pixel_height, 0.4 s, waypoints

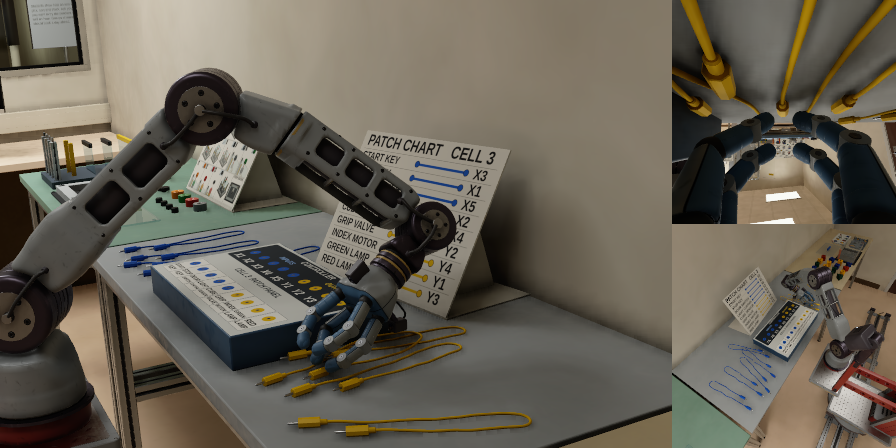R -52 471 1183, -67 55 -51, 60 -1 -80, 17, tips 18 -17 146, 18 17 146, -18 17 146, -18 -17 146. Base. Camera 510, -1 23 97, 100 6 0

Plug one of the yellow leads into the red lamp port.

R319358027500500500499t500500500i500500500m500500500r500500500
